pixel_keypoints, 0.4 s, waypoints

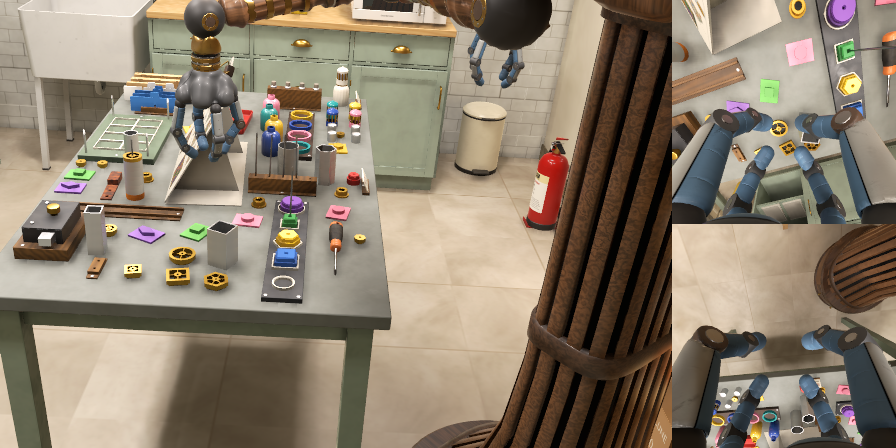R 412 -388 1955, -7 88 48, -78 25 -57, 69, tips 0 -45 179, 44 0 179, 0 44 179, -44 0 179. L -278 -165 1617, -5 88 47, 89 -17 42, 46, tips 0 33 179, 33 0 179, 0 -33 179, -33 0 179. Base. Camera 872, 6 -88 -48

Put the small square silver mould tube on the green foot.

R662212500664276499644283501t500500500i500500500m500501500r499500500 L303341483324418481289421488t500500500i500500500m500500500r500500501 B500500500
